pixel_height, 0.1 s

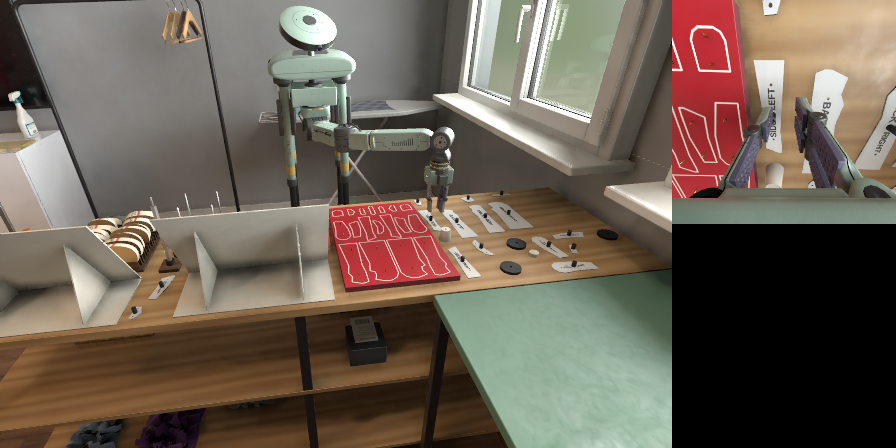R 335 617 1206, 0 100 0, 99 0 14, 28. Base. Camera 666, -2 49 87, 100 4 0

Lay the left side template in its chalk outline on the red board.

R432207049 B500500500
